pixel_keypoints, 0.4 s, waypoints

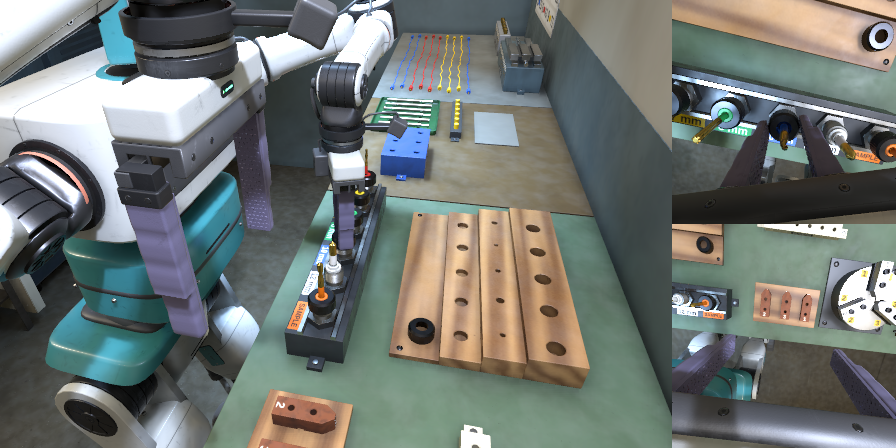R -92 32 403, 2 82 57, -25 56 -79, 128. L 13 16 813, 2 82 57, 14 56 -82, 42. Base. Camera 581, -2 -82 -57

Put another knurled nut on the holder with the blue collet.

R367358500 L506422501497524512516502490
